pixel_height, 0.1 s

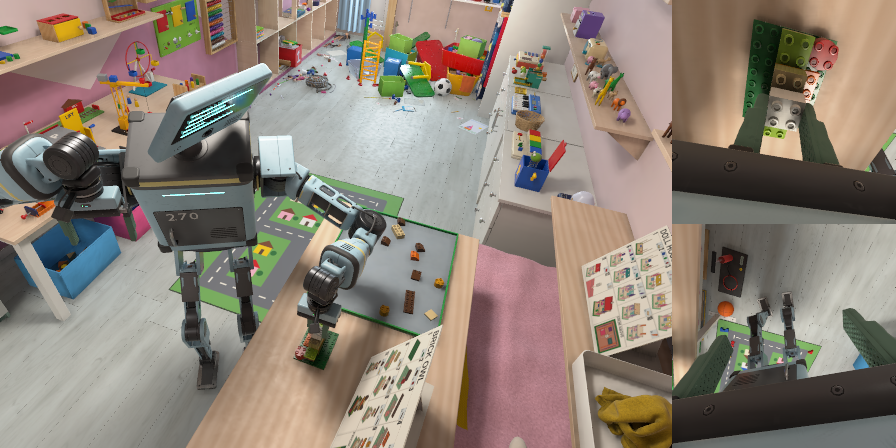R -467 656 674, 0 100 0, -98 0 -19, 110. L 25 1001 691, 1 100 1, -94 0 34, 31. Base. Camera 1081, 5 65 76, 100 -8 0

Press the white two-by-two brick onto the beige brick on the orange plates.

R103236425 L317330079500500500470 B500500500
